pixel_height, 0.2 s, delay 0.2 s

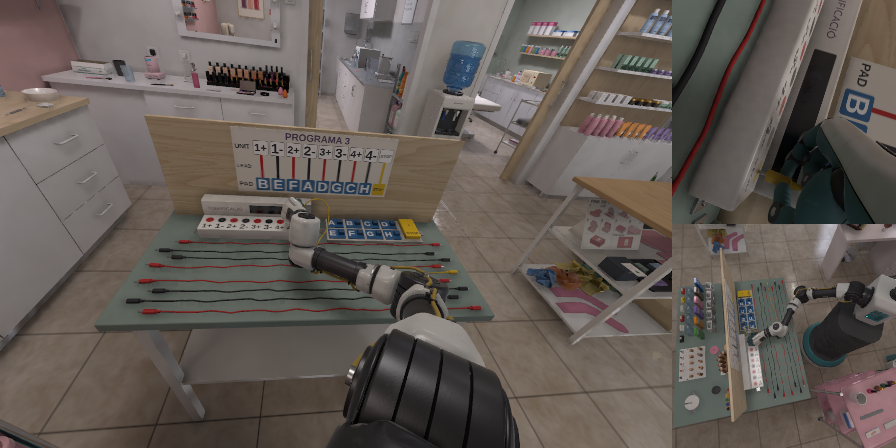R -51 507 701, 41 44 80, -89 0 45, 0, tips 18 36 106, 18 56 109, 6 45 62, -10 43 56, -22 41 51. Base. Head -62 34. Camera 574, 7 61 79, 99 -11 0

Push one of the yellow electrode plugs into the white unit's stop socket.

R303215061501500501500t505528477i507473476m500500500r500500500l500500500 B500500500
